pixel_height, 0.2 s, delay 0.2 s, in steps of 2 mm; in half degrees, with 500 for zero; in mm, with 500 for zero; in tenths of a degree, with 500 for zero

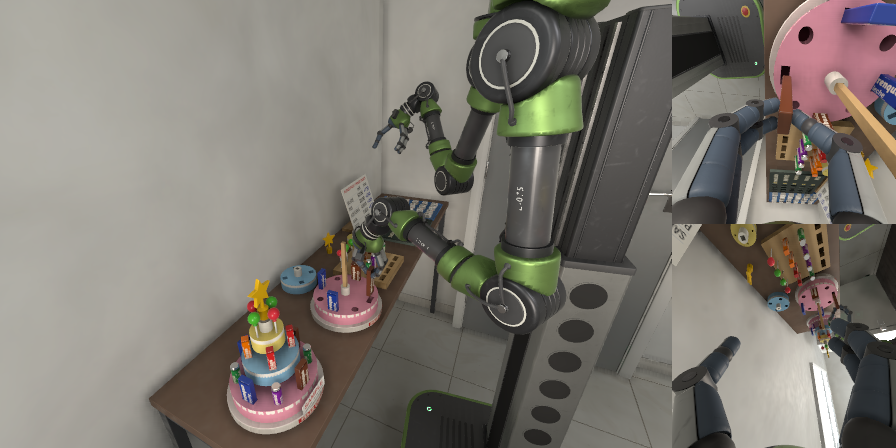R 184 251 1221, -47 79 -40, 65 0 -76, 100, tips 0 -59 146, 12 58 147, -12 58 147. L 79 531 795, 8 98 16, -88 0 47, 9, tips 0 14 145, 12 -12 147, -12 -12 147. Base. Camera 1514, -2 42 91, 100 5 0

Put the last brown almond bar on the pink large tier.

R386146631500500500501t500499500i500500500m500500500 L369273488500500500491t500490496i500508497m500508497 B500500500
